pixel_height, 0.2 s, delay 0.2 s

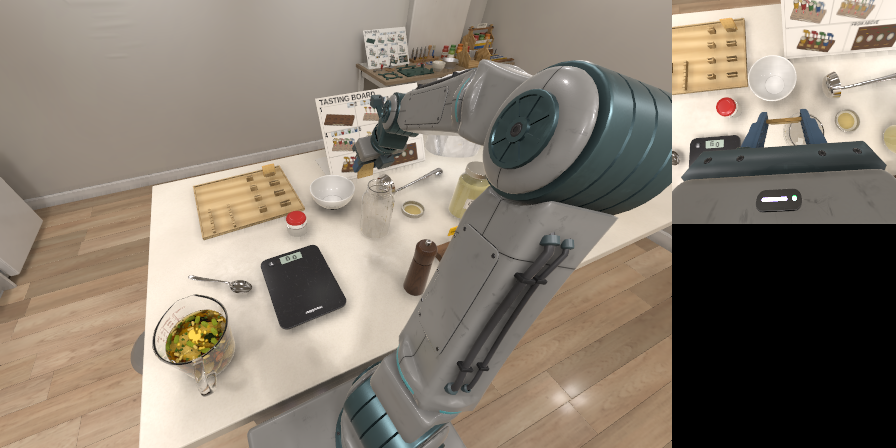R 78 409 645, -23 82 53, 92 -1 40, 45. Base. Head -24 44. Camera 643, 0 69 72, 100 0 0

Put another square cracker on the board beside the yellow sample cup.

R403180228500500500494 B500500500
